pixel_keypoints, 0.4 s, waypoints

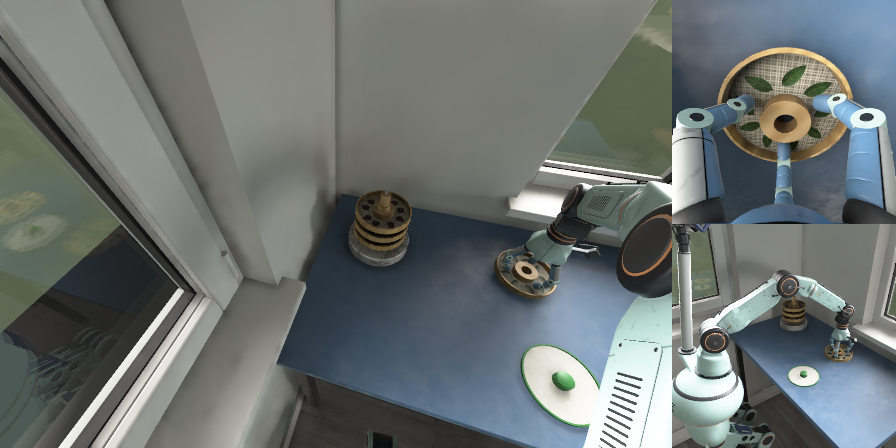R 527 128 738, 0 67 74, -73 51 -46, 74, tips 0 -45 146, 39 22 146, -39 22 146. Base. Camera 1437, 0 -66 -75

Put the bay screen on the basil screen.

R713528500693555497682581503t500506500i495497500m505497500 B500500500
